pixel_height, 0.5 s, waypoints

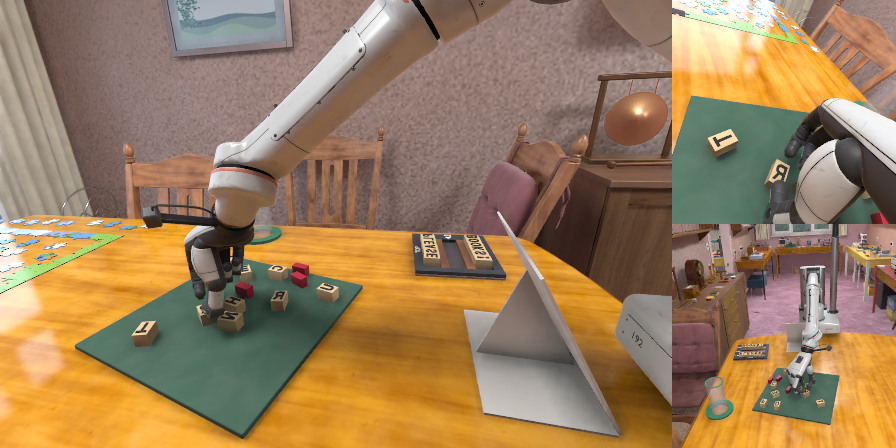R -253 339 511, -14 99 -10, -56 1 83, 22, tips 24 36 155, 24 97 157, 9 62 106, -14 57 94, -30 55 85. Base. Camera 376, -1 35 94, 100 4 0

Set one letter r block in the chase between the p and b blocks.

R205309028500501500501t500500500i500500500m500500500r500500500l500500500 B500500500
